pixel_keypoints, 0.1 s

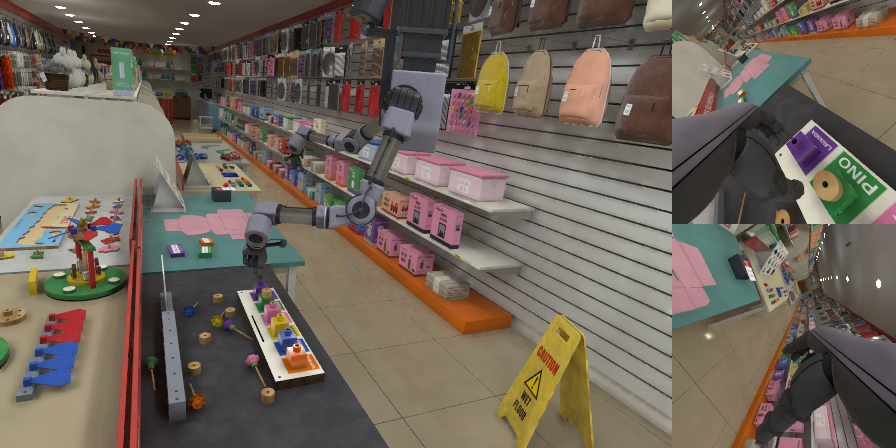R -194 -299 2412, 34 70 63, -49 -44 75, 96, tips 15 -12 123, 26 105 124, 5 106 125, -16 106 122, -40 102 103. L -261 174 1514, -8 96 28, 22 29 -93, 63, tips 15 -9 124, 24 -86 126, 5 -87 125, -11 -40 65, -27 -38 58. Base. Camera 745, 8 -96 -28

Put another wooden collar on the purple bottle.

R454390500 L423524503423581501419566505t500501500i500499500m500500500r500500500l500500501
